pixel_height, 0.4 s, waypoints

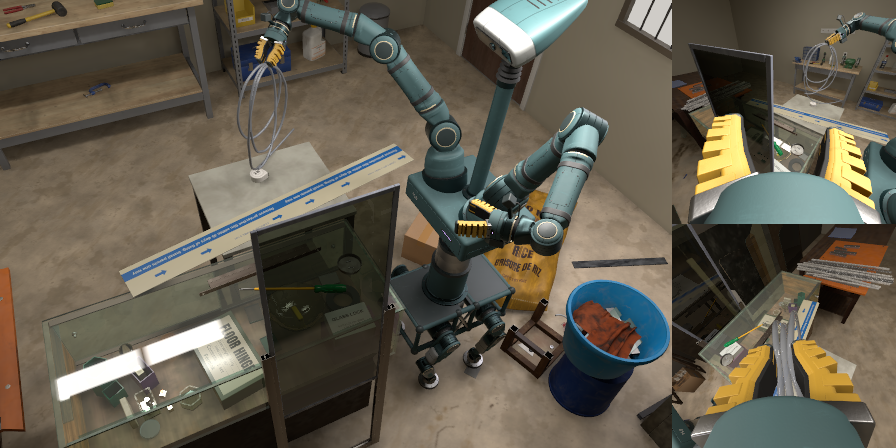R -208 942 1581, -36 55 -75, -90 0 43, 14. L 339 975 931, -86 17 49, 51 14 85, 72. Camera 1498, 1 74 68, 100 -2 0

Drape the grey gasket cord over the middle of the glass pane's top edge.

R282039658489489504496 L466234490469497512492
